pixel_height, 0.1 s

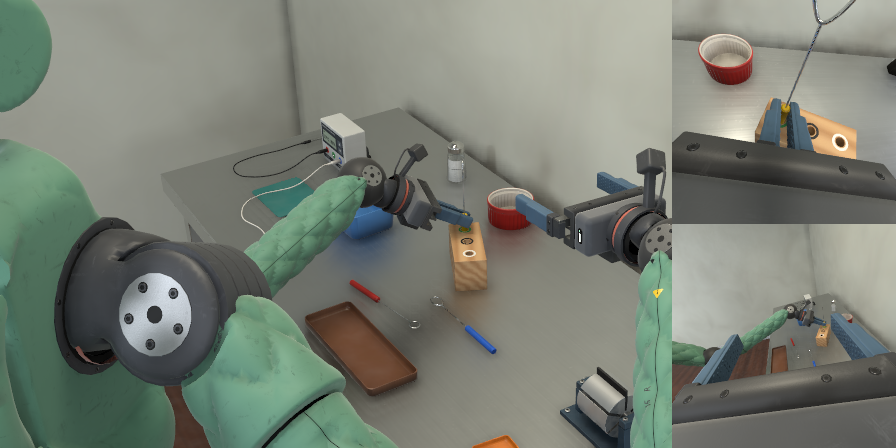R 227 671 1215, -43 7 90, 90 4 43, 110. L 146 1005 1756, 85 50 15, 18 0 -98, 9. Camera 1090, -4 49 87, 100 8 0

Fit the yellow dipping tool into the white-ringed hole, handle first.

R565193420500500500500 L463209102500500500491
